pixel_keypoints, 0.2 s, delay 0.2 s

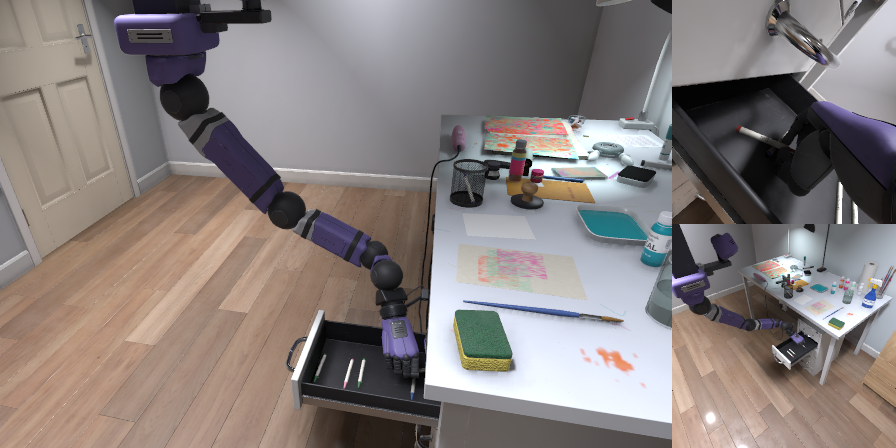R 172 351 1021, 13 93 35, 7 34 -94, 0, tips 18 38 103, 19 56 103, 7 34 82, -9 30 74, -17 31 65. Base. Camera 803, -2 -88 -47

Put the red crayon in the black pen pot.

R555642494t501504499i501496498m500498493r500498494l501500495 B500500500
